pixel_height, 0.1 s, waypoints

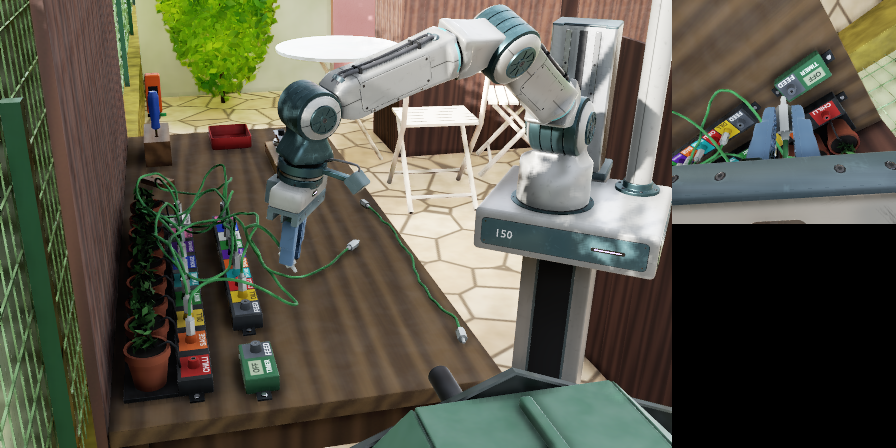R -70 498 1053, -15 99 5, -33 0 -94, 15. Base. Camera 699, 0 39 92, 100 0 0

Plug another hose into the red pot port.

R234265191505473526485 B500500500
